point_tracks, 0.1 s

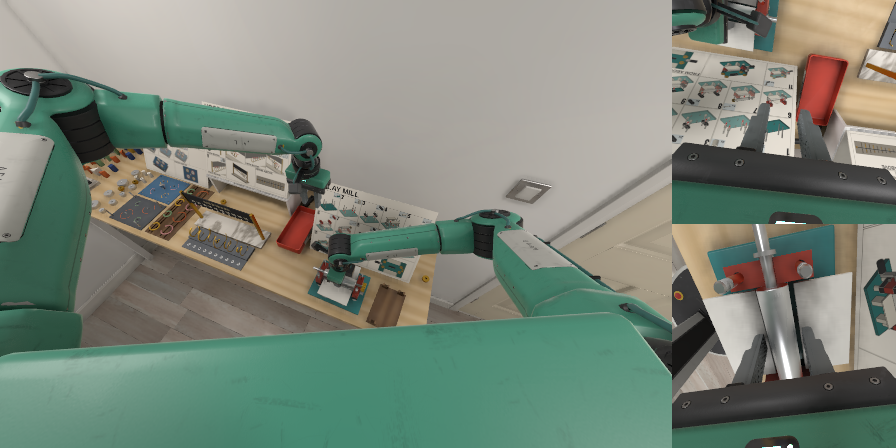R 14 191 793, 0 58 82, 39 -75 53, 40. L -74 -68 675, 0 58 81, -92 -32 22, 32. Base. Camera 840, 0 -58 -82
0: (339.5, 262.1, 0.695)
1: (335.7, 284.6, 0.777)
2: (342.1, 269.6, 0.809)
10: (306.4, 169.5, 0.578)
11: (302.7, 197.8, 0.681)
12: (318.3, 202.9, 0.669)
base: (0.000, 0.000, 0.000)

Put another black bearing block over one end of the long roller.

0: (339.5, 261.9, 0.694)
1: (335.7, 284.3, 0.776)
2: (342.1, 269.4, 0.807)
10: (306.4, 169.4, 0.577)
11: (302.7, 197.7, 0.681)
12: (318.3, 202.9, 0.669)
